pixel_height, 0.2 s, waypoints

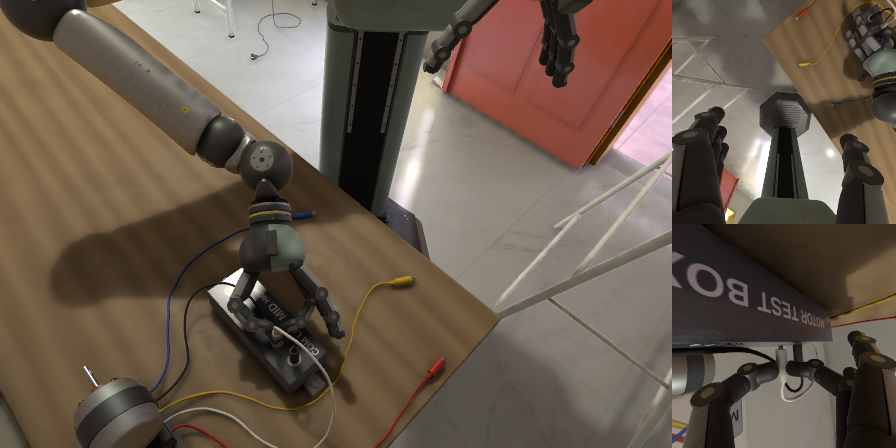R -36 573 261, 13 46 -88, 99 -1 14, 6, tips 0 -14 129, 23 78 145, 0 9 131, -23 78 145. L 212 288 484, 0 100 0, -100 0 -7, 126, tips 0 76 145, 23 -74 147, 0 -74 147, -23 -74 147. Base. Camera 634, 6 78 62, 100 -7 0

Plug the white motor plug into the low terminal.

R277332061500500500511t500496500i500519488m500508499r500523486 L496062346500500500500 B500500500
